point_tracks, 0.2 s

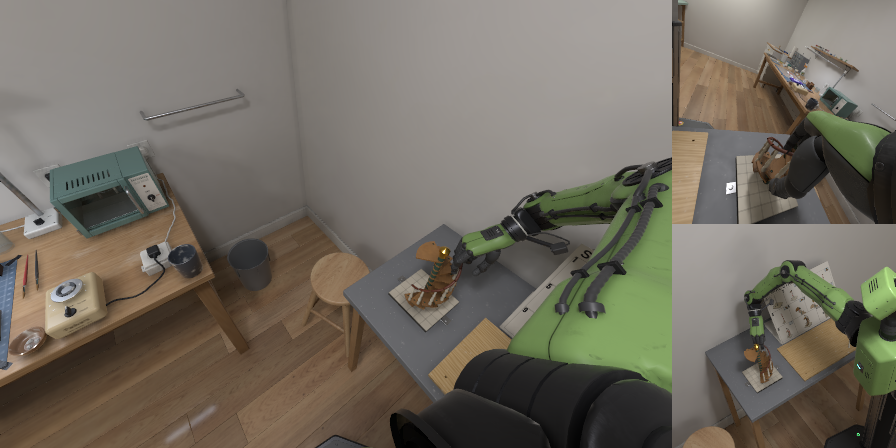R 332 120 693, -14 76 63, -99 -9 -12, 26, tips 15 18 125, 15 76 125, 7 44 73, -10 41 65. Base. Head -29 46. Camera 759, 0 -70 -72
0: (488.1, 235.7, 0.617)
1: (473.2, 270.6, 0.696)
2: (456.2, 269.4, 0.690)
3: (0.015, 0.018, 0.125)
4: (0.015, 0.076, 0.125)
5: (0.007, 0.044, 0.073)
6: (-0.010, 0.041, 0.065)
base: (0.000, 0.000, 0.000)
head: (-0.499, 0.801)

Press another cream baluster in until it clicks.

0: (488.1, 236.4, 0.618)
1: (473.2, 271.2, 0.697)
2: (456.4, 270.0, 0.691)
3: (0.015, 0.018, 0.124)
4: (0.015, 0.075, 0.125)
5: (0.007, 0.044, 0.076)
6: (-0.010, 0.040, 0.067)
base: (0.000, 0.000, 0.001)
